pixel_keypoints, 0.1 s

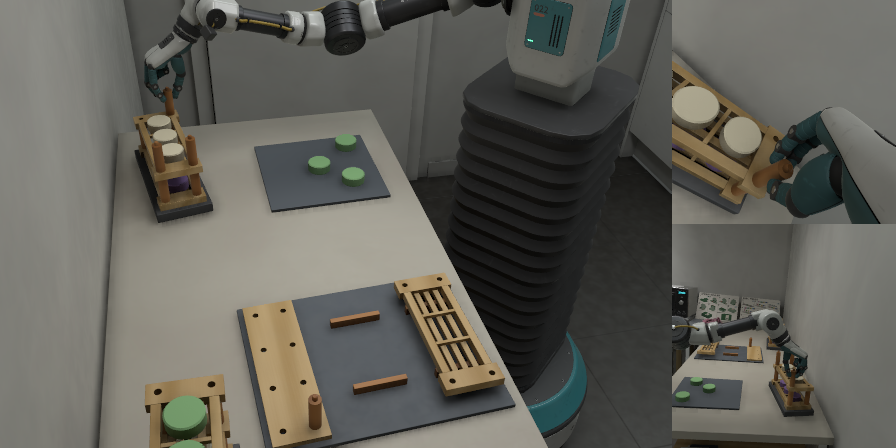R -385 -297 1599, -4 80 60, -92 20 -33, 11, tips 15 31 124, 24 59 125, 6 57 126, -10 43 56, -22 42 51. Base. Camera 912, 1 -79 -61

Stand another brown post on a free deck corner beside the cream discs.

R326231500336305499327307501t500499500i499500500m501500500r500500500l500500500 B500500500
